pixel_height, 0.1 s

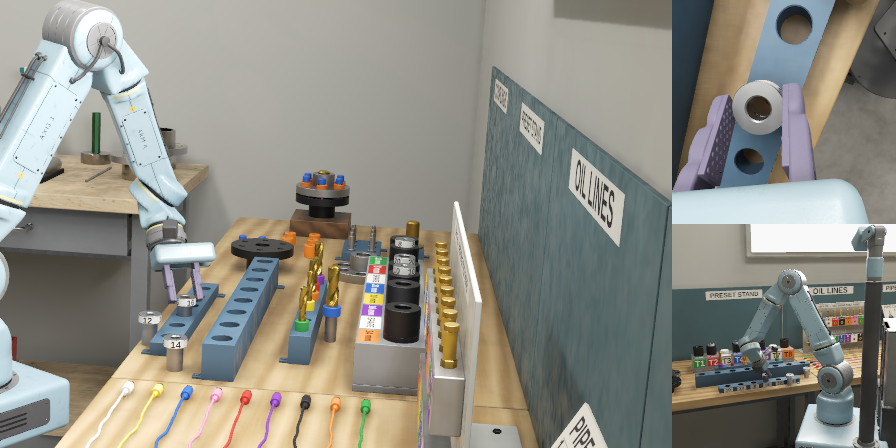R -242 505 1821, 25 82 -52, -90 0 -44, 35. Base. Camera 563, 1 20 98, 100 -6 0

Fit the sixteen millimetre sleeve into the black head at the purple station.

R175279083500500500465 B500500500
